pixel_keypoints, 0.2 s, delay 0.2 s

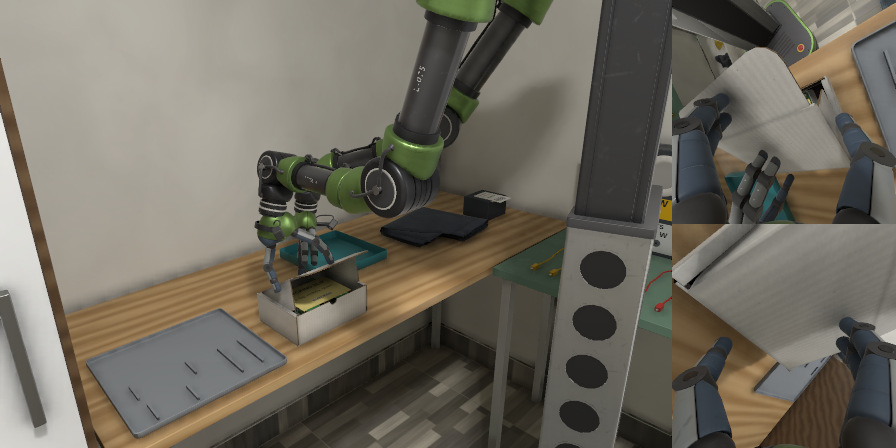R -78 107 1274, 2 95 -32, 21 -32 -92, 118, tips 0 -68 146, 12 67 147, -12 67 147. L -75 107 1134, 49 85 19, -87 49 2, 118, tips 0 68 146, 12 -66 147, -12 -67 146. Base. Camera 653, -3 -94 -35

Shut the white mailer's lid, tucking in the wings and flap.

R466501494463578489473557495t500501500i500499500m500500500 L445496483442589481500544481t500499500i500500500m500500500
